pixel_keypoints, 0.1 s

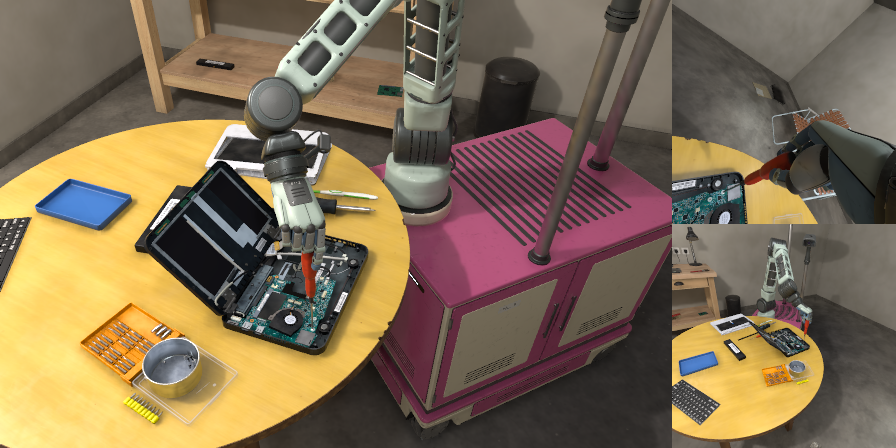R -42 44 834, -4 83 55, 43 51 -74, 2, tips 14 33 104, 16 62 108, 5 33 54, -8 32 49, -18 32 45. Camera 1523, 0 -75 -66

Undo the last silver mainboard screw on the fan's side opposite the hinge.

R467441499467542496474549502t501512496i500487498m500500500r500500500l500500500
